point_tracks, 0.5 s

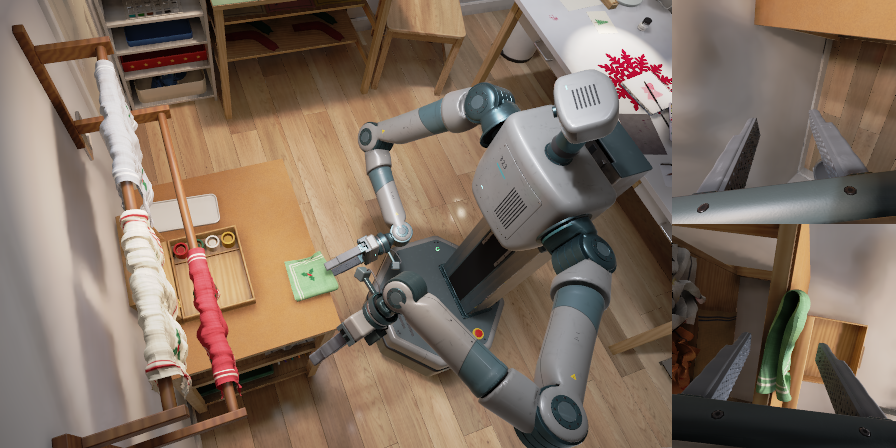R -21 145 1561, -89 44 -15, -3 -39 -92, 79. L -23 284 1100, -61 59 53, 56 -16 81, 61. Base. Camera 1448, 13 -46 -88
0: (361.9, 252.2, 1.579)
1: (329.1, 273.8, 1.606)
2: (327.7, 264.2, 1.515)
10: (358.8, 325.3, 1.036)
11: (334.7, 344.6, 1.133)
12: (313.7, 358.1, 1.067)
base: (0.000, 0.000, 0.000)

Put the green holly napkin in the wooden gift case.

0: (360.9, 252.9, 1.578)
1: (327.8, 273.9, 1.601)
2: (326.5, 265.0, 1.517)
10: (358.9, 325.2, 1.036)
11: (334.7, 344.6, 1.133)
12: (313.8, 358.0, 1.067)
